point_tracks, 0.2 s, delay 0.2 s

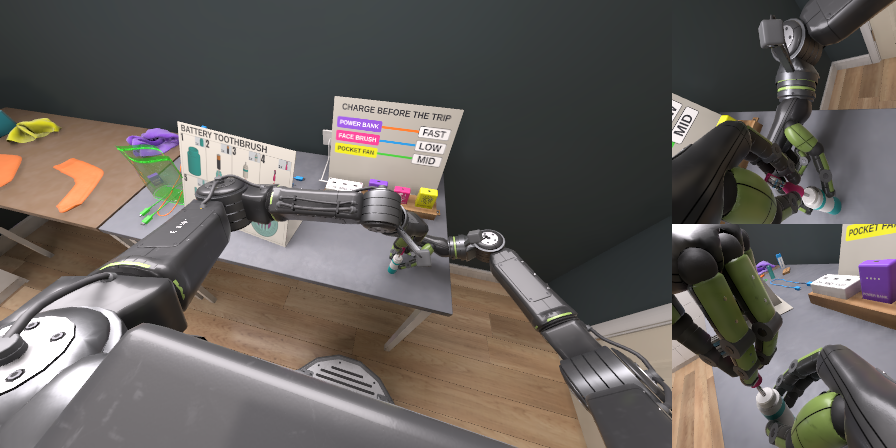R 175 104 632, -74 65 16, -49 -69 53, 18, tips 15 30 124, 24 64 125, 7 63 125, -10 41 58, -22 41 53. L 172 61 572, -2 59 81, -87 39 -30, 3, tips 15 -35 124, 24 -54 126, 7 -53 126, -10 -43 56, -22 -42 51. Base. Camera 618, 0 -62 -79
0: (431.7, 232.6, 0.612)
1: (401.5, 265.2, 0.622)
2: (392.9, 254.7, 0.642)
3: (0.015, 0.030, 0.124)
4: (0.024, 0.064, 0.125)
5: (0.007, 0.063, 0.125)
6: (-0.010, 0.041, 0.058)
7: (-0.022, 0.041, 0.053)
10: (417.2, 218.7, 0.475)
11: (398.7, 249.0, 0.568)
12: (405.9, 245.1, 0.575)
13: (0.015, -0.035, 0.124)
14: (0.024, -0.054, 0.126)
15: (0.007, -0.053, 0.126)
16: (-0.010, -0.043, 0.056)
17: (-0.022, -0.042, 0.051)
base: (0.000, 0.000, 0.000)

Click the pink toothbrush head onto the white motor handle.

0: (431.7, 232.5, 0.612)
1: (399.7, 263.1, 0.625)
2: (394.4, 256.6, 0.638)
3: (0.017, 0.050, 0.117)
4: (0.022, 0.053, 0.122)
5: (0.006, 0.056, 0.121)
6: (-0.010, 0.042, 0.056)
7: (-0.022, 0.042, 0.051)
10: (417.2, 219.9, 0.476)
11: (399.1, 249.5, 0.570)
12: (405.2, 246.2, 0.577)
13: (0.017, -0.049, 0.119)
14: (0.021, -0.044, 0.122)
15: (0.006, -0.048, 0.123)
16: (-0.010, -0.044, 0.055)
17: (-0.021, -0.042, 0.051)
